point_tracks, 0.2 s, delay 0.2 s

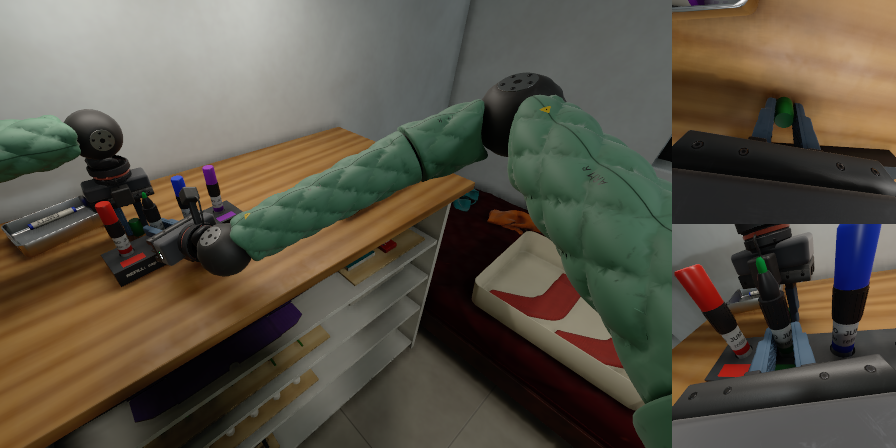R -359 7 628, -84 -17 51, 52 -50 69, 20. L -442 5 693, -1 80 59, 78 -37 51, 22. Base. Camera 437, 0 -80 -59
0: (192.6, 238.3, 0.566)
1: (146.8, 231.8, 0.614)
2: (165.3, 221.5, 0.642)
10: (113.1, 177.1, 0.622)
11: (145.9, 221.9, 0.704)
12: (124.8, 229.0, 0.682)
base: (0.000, 0.000, 0.000)

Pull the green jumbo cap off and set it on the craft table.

0: (192.9, 238.2, 0.567)
1: (151.9, 229.0, 0.621)
2: (161.3, 223.7, 0.635)
10: (113.5, 178.0, 0.623)
11: (149.5, 221.5, 0.708)
12: (121.5, 230.9, 0.680)
